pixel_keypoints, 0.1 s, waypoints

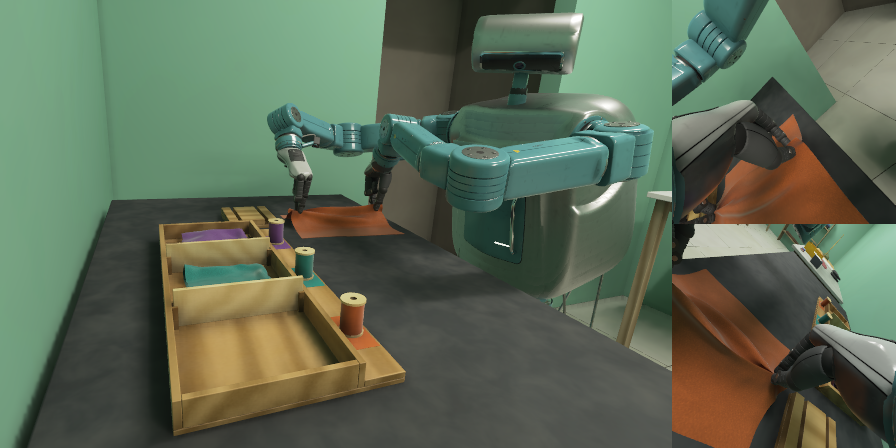R -88 -40 994, -7 96 27, 36 28 -89, 0, tips 15 40 125, 16 52 126, 7 45 63. L 100 -47 1066, -7 96 27, 36 28 -89, 0, tips 16 -43 123, 17 -58 124, 7 -45 63. Base. Camera 1087, 7 -96 -28

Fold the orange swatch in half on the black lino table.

R465373495461448498464452491t501513496i502487495m500500500 L542378496540451496536449496t500495498i500505499m500500500 B499500500
